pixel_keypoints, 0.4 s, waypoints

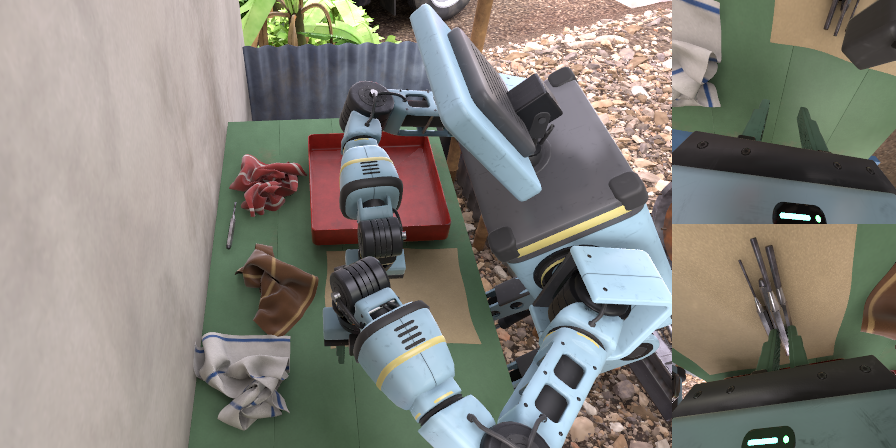R 73 123 1154, -2 47 88, -100 4 -4, 13. L 35 231 974, 0 67 74, 100 -3 4, 40. Base. Camera 974, 0 -68 -73

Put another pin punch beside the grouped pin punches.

R537559512538593511529594511 L521638501535692501502695501 B500500500
